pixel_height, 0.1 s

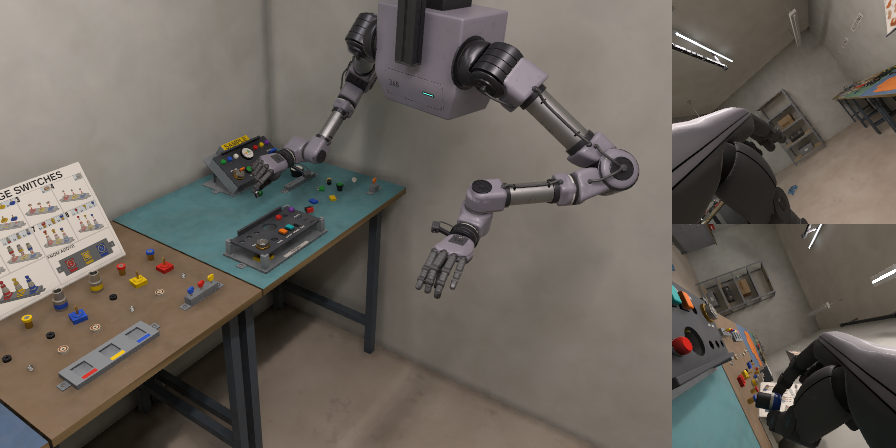R -248 856 1735, -67 65 -36, -15 -59 -79, 6, tips 16 31 124, 21 59 125, 5 45 63, -12 43 56, -28 40 51. L 210 754 1054, -33 77 -55, 39 64 66, 96, tips 15 12 123, 26 -105 124, 5 -106 125, -16 -106 122, -40 -102 103. Base. Camera 981, 1 49 87, 100 -1 0

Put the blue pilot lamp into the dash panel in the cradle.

R254190127498515510494t502514496i499488495m500500500r500499501l500500500 L430289227500500500500 B500500500
